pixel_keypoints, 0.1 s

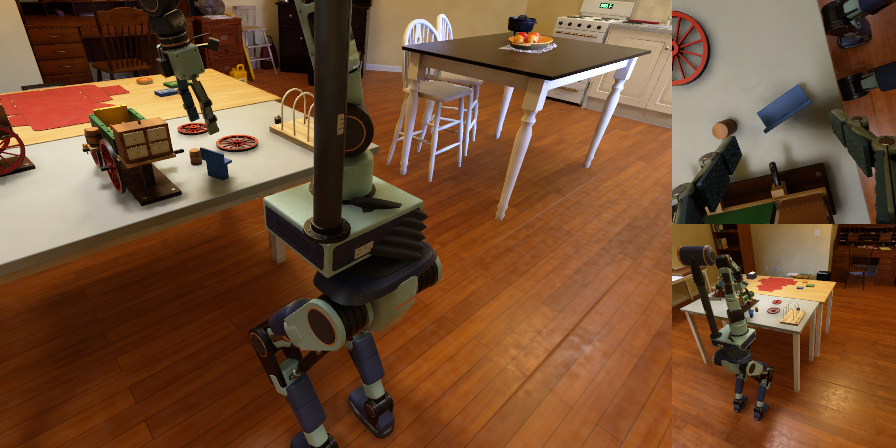R -334 -258 1008, 10 75 65, 65 45 -62, 98. Base. Camera 1320, 3 -84 -54

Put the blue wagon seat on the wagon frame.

R354292512358351506385367527
